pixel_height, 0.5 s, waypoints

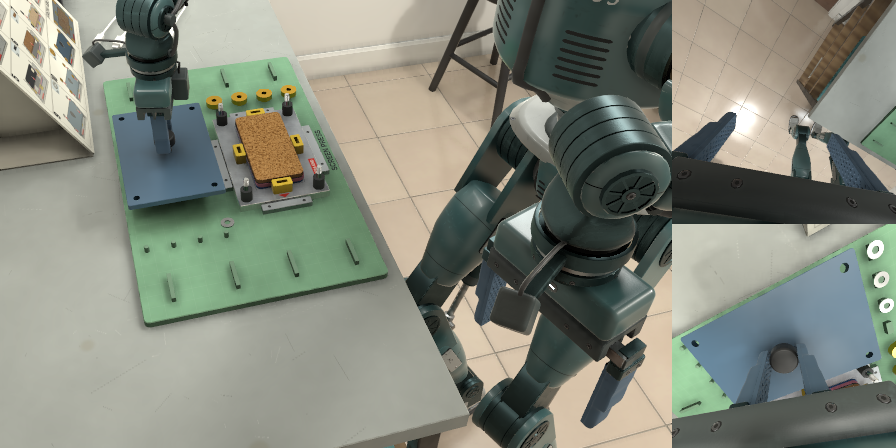R -232 756 955, 0 100 1, -7 -1 100, 31. L 182 523 389, 0 100 0, -58 0 81, 110. Base. Camera 842, 2 70 72, 100 -3 0

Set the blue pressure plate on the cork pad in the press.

R227108119500500500469 L540356319500500500500 B500500500
